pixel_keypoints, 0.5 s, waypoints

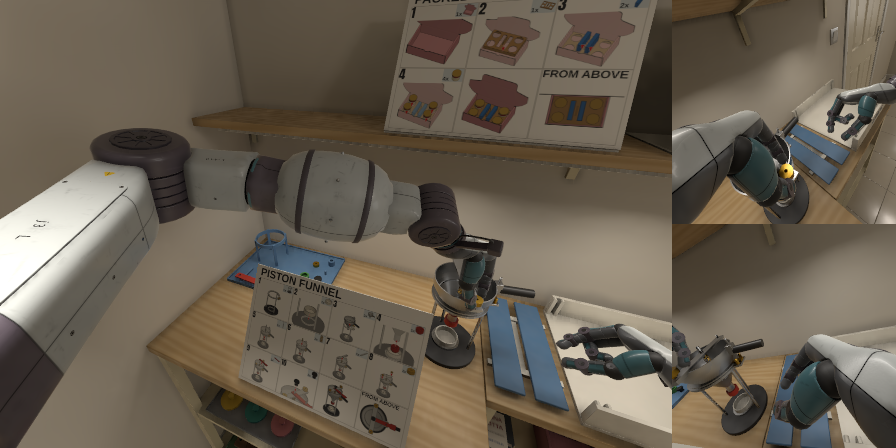R 492 272 554, -68 37 63, 46 -46 76, 10, tips 21 37 153, 23 80 154, 8 54 93. L 300 154 566, 18 93 34, -75 35 -56, 14, tips 21 -34 153, 23 -82 155, 9 -55 93. Base. Camera 696, 0 -85 -52

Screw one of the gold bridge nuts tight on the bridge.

R813685500734702496730681505t500500500i500500500m500500500 L638541460641617485633595512t500500500i500500500m500500499 B500500500
